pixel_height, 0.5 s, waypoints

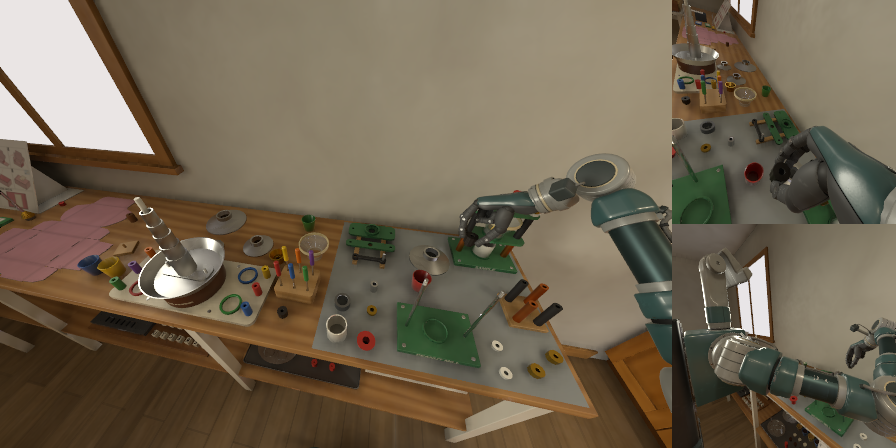R 321 374 379, -26 95 -17, -55 0 84, 19, tips 16 29 124, 24 64 125, 6 64 126, -10 42 56, -22 41 51. Base. Camera 606, 0 66 75, 100 1 0

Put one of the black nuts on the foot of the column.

R471236234499499501486t501513497i499494498m499493497r500499501l500500500 B479575500
